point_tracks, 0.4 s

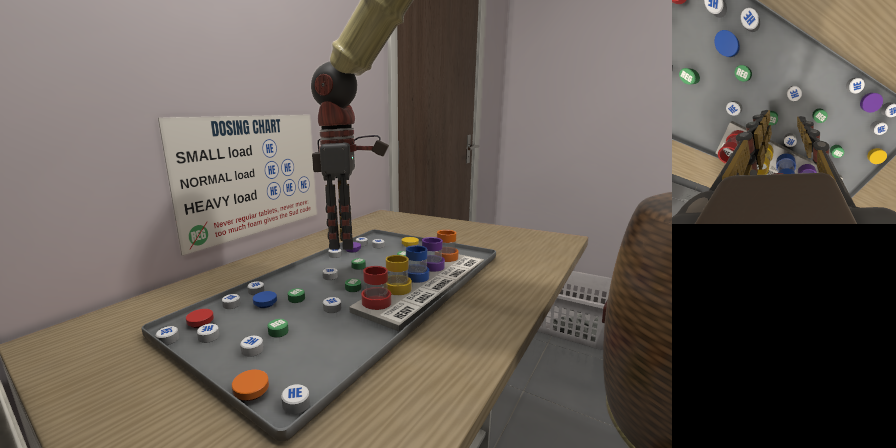R 14 21 723, 6 96 26, 16 -27 95, 43. Camera 316, -5 -96 -26
0: (338.3, 173.3, 0.692)
1: (339.5, 238.7, 0.693)
2: (344.0, 229.3, 0.754)

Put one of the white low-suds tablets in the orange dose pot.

0: (288.9, 185.8, 0.685)
1: (286.5, 251.8, 0.687)
2: (301.4, 241.5, 0.744)
